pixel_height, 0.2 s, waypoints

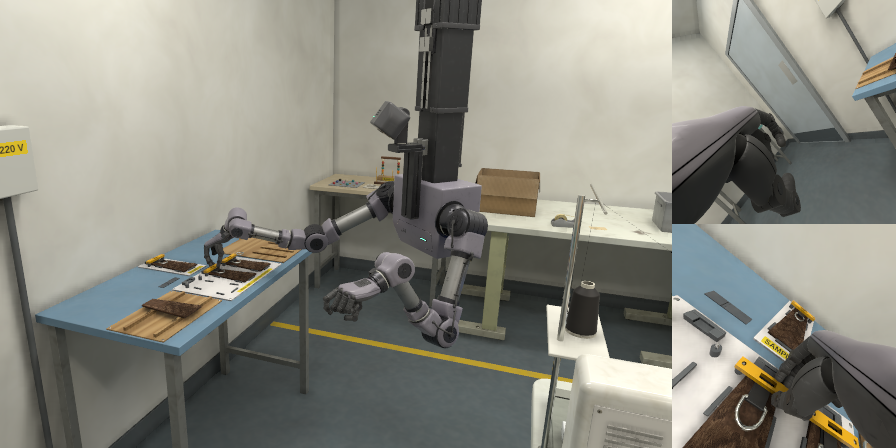R -485 743 1960, 0 100 -2, -95 1 32, 13, tips 14 31 124, 22 60 125, 5 59 125, -12 43 56, -28 40 51. L 12 641 1279, -42 88 -21, 78 47 40, 23, tips 15 -20 108, 23 -72 109, 5 -44 74, -11 -40 66, -27 -37 60. Base. Camera 773, 0 28 96, 100 -1 0

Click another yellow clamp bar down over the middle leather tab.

R214263031500500500501t500499499i500500499m500500499r500500500l500500500 L337318131500500500501t500500500m500500500r500500499l500500500 B500500500
